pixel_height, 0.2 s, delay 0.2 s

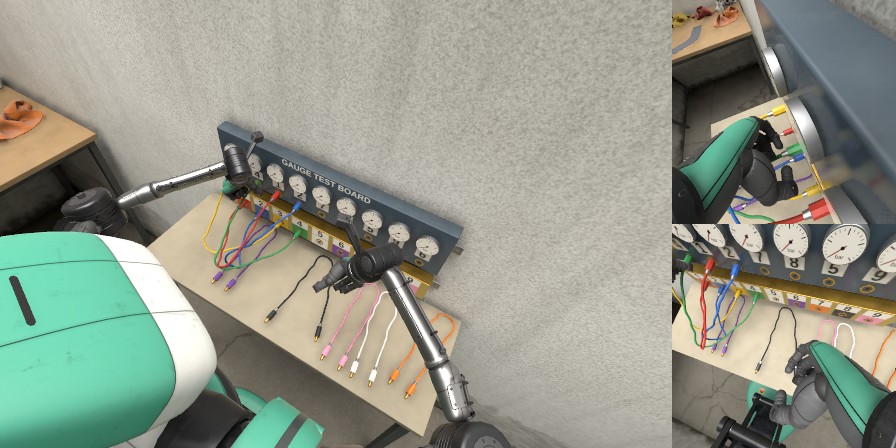R 19 704 389, -71 67 -20, 37 61 71, 16, tips 17 25 106, 17 68 107, 6 43 74, -10 40 66, -22 39 59. L -189 750 717, 41 89 18, 83 -29 -47, 16, tips 17 -26 106, 17 -69 108, 7 -44 74, -10 -40 66, -22 -39 59. Base. Camera 967, 7 77 63, 100 -8 0

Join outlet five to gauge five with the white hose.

R341299260524446491500t500500500i500500500m500500500r500500501l500500500 L242199245502517501499t500500500i500500500m500500500r500499500l500499500 B500500500
